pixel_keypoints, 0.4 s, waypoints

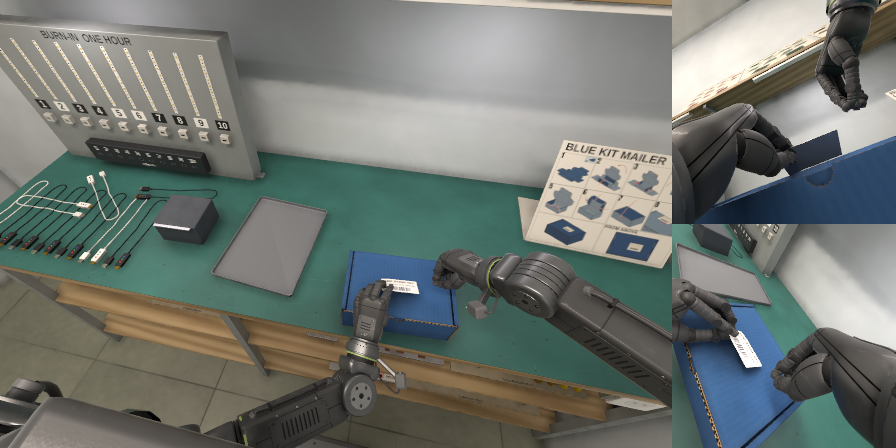R 208 117 605, -14 60 79, -39 -77 51, 0, tips 12 37 103, 19 43 106, 3 42 105, -11 42 102, -23 44 92. L 109 138 633, 43 -44 79, 8 89 45, 0, tips 13 -36 103, 17 -44 106, 3 -44 104, -10 -39 102, -23 -40 92. Base. Head 12 50. Camera 1477, 0 -64 -77

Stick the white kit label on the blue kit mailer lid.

R631538501605591501600579501t500500499i500498499m500500500r500500500l500500500 L531659501551604502551593502t505482491i499515493m501505497 B500500500
